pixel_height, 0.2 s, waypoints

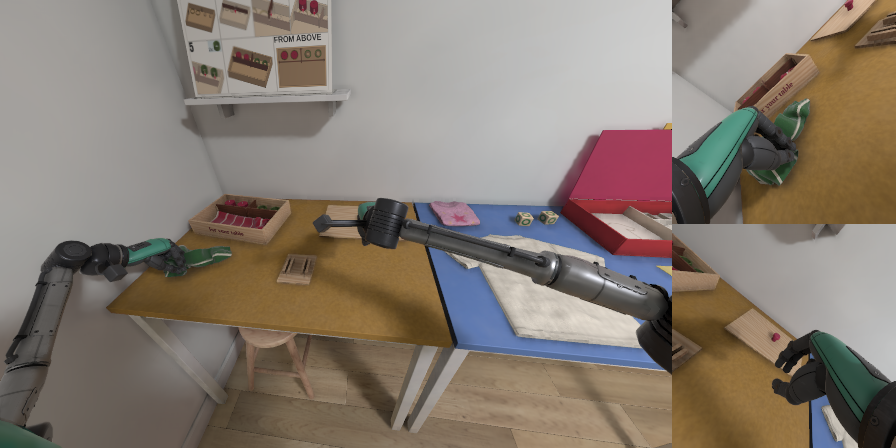R 58 354 438, 0 95 31, 4 -31 95, 16, tips 15 31 124, 24 62 125, 6 62 125, -10 40 66, -22 39 60. L -466 455 448, 11 97 23, -41 26 -88, 0, tips 15 -39 126, 24 -48 125, 7 -51 127, -10 -41 66, -21 -39 60. Base. Head 14 26. Camera 491, -2 58 81, 100 4 0

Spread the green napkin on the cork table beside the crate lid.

R364235137500500500501t500499501i500500500r500500500l501500499 L175261058500500500500t503473488i495512495m498514492r500500497l500500497 B500500500
